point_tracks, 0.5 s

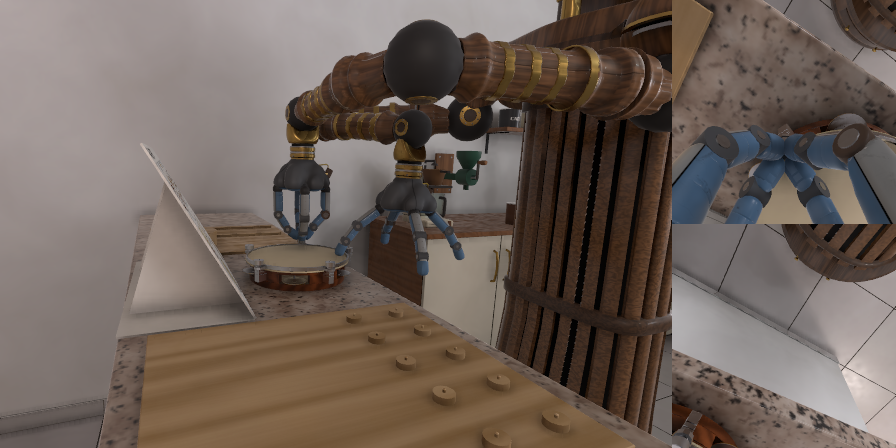R 144 77 884, -7 99 15, 14 16 -98, 195, tips 0 -137 159, 138 0 162, 0 138 162, -138 0 162. L -85 24 964, -3 99 16, 98 0 20, 5, tips 0 13 176, 12 0 176, 0 -12 175, -13 1 176. Base. Camera 1121, 3 -99 -16
0: (404.4, 204.0, 0.866)
1: (386.4, 247.0, 0.990)
2: (415.7, 270.6, 0.779)
3: (0.000, -0.137, 0.159)
4: (0.138, 0.000, 0.162)
5: (0.000, 0.138, 0.162)
6: (-0.138, 0.000, 0.162)
10: (301.0, 183.3, 0.944)
11: (305.2, 232.7, 0.966)
12: (294.9, 232.7, 0.961)
13: (0.000, 0.013, 0.176)
14: (0.012, 0.000, 0.176)
15: (0.000, -0.012, 0.175)
16: (-0.013, 0.001, 0.176)
base: (0.000, 0.000, 0.000)

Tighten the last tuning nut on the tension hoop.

0: (402.9, 205.0, 0.867)
1: (386.8, 247.7, 0.991)
2: (416.2, 271.9, 0.780)
3: (0.000, -0.138, 0.159)
4: (0.139, 0.000, 0.162)
6: (-0.133, 0.001, 0.166)
10: (301.0, 185.0, 0.944)
11: (303.1, 235.0, 0.957)
12: (297.3, 233.7, 0.970)
13: (0.000, 0.010, 0.175)
14: (0.005, 0.000, 0.172)
15: (0.000, -0.006, 0.172)
16: (-0.005, 0.000, 0.172)
